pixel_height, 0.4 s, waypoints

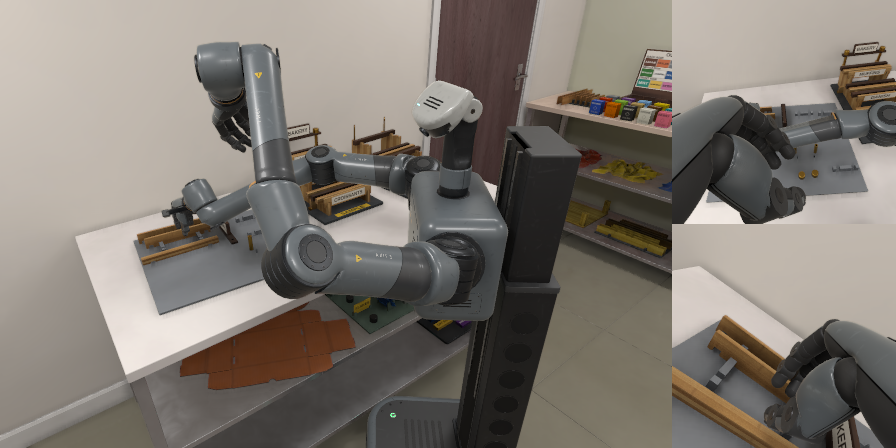R -482 637 1162, -19 96 18, -54 -26 80, 18, tips 17 29 124, 25 64 125, 6 64 125, -14 65 121. L -174 281 896, 43 85 31, 70 -10 -70, 29, tips 17 -24 123, 26 -70 125, 6 -70 124, -15 -70 121. Base. Camera 728, -1 48 88, 100 3 0

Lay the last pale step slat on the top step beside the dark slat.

R178238061500504500501t500500500i500500500m500500500r500500500 L256137447500500500499t500500500i500501500r500500500
